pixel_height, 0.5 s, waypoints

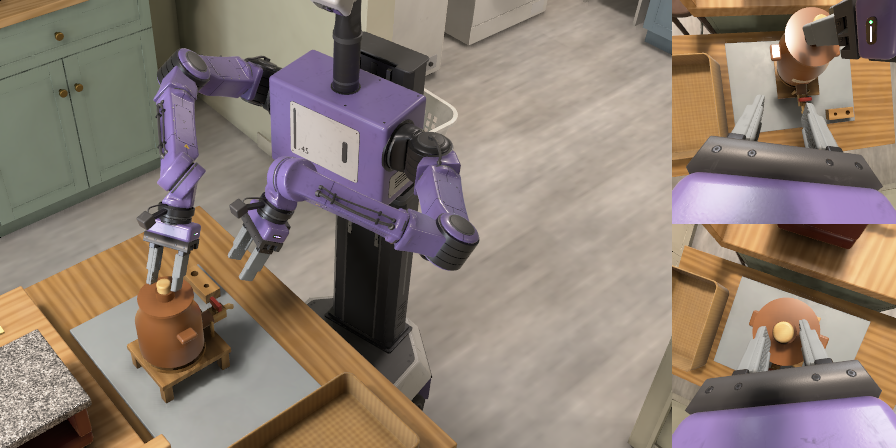R -305 1229 1206, -18 86 -48, -94 0 35, 42. L -155 1199 1226, -47 86 -21, -42 0 91, 53. Base. Camera 1498, 2 66 75, 100 -2 0

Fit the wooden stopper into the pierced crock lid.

R176240320501500500509 L242262300500500500500 B500500500
